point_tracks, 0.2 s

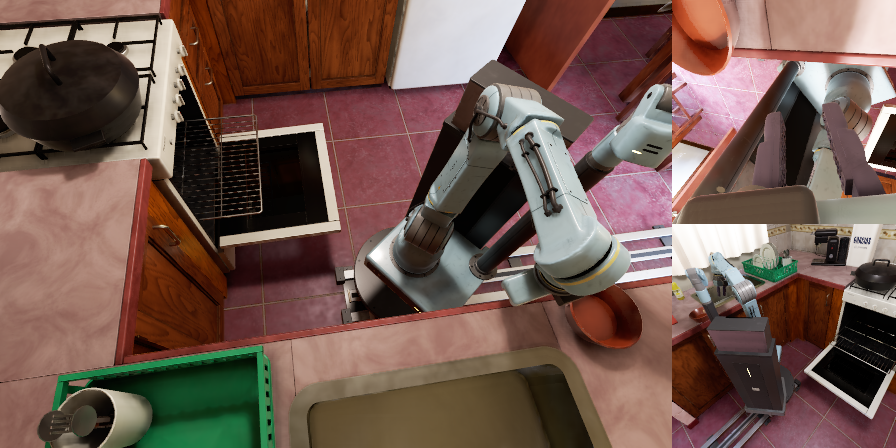R 369 108 622, 30 35 89, -91 38 16, 28. Camera 1626, 2 -46 -89
0: (562.9, 267.9, 0.516)
1: (558.4, 279.5, 0.618)
2: (531.1, 289.1, 0.626)

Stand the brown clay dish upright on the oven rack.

0: (580.0, 266.2, 0.518)
1: (571.0, 275.3, 0.622)
2: (544.9, 286.9, 0.628)
